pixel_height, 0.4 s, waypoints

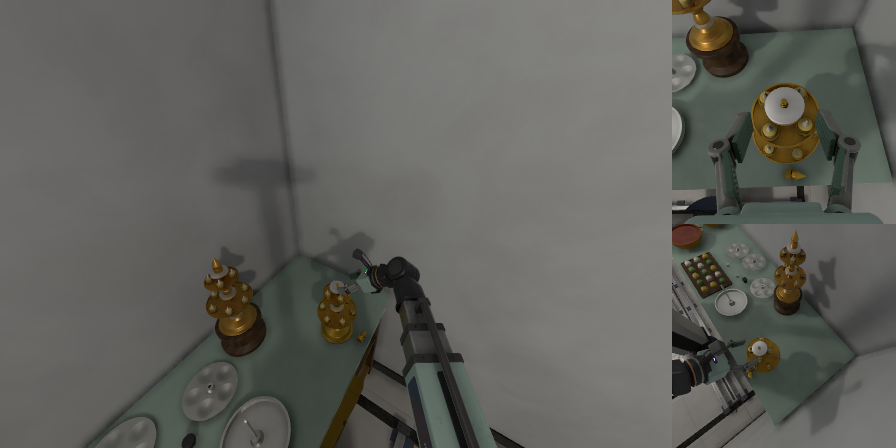R 36 604 534, -65 64 40, 52 0 85, 66. Base. Camera 909, 0 55 83, 100 0 0

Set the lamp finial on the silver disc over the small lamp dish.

R347282311
